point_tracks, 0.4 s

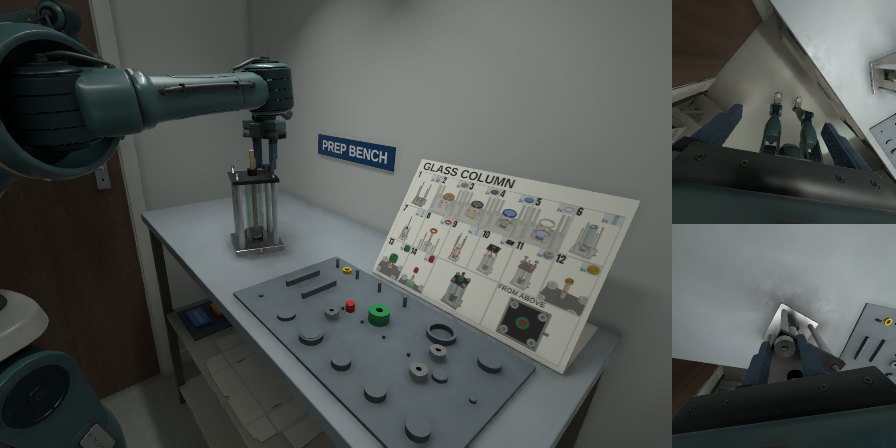R -195 -165 957, -3 94 35, 90 18 -40, 36. L -616 -261 835, -3 93 36, 97 12 -22, 110. Base. Camera 412, 3 -93 -36
0: (262.9, 118.7, 0.915)
1: (256.8, 162.7, 0.968)
2: (273.3, 164.8, 0.946)
10: (68.5, 60.8, 0.793)
11: (102.7, 116.7, 0.821)
12: (59.5, 114.2, 0.850)
base: (0.000, 0.000, 0.000)

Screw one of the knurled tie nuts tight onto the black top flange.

0: (262.9, 118.6, 0.915)
1: (261.7, 163.4, 0.960)
2: (268.2, 164.0, 0.955)
10: (68.4, 60.9, 0.793)
11: (102.6, 116.7, 0.821)
12: (59.5, 114.3, 0.850)
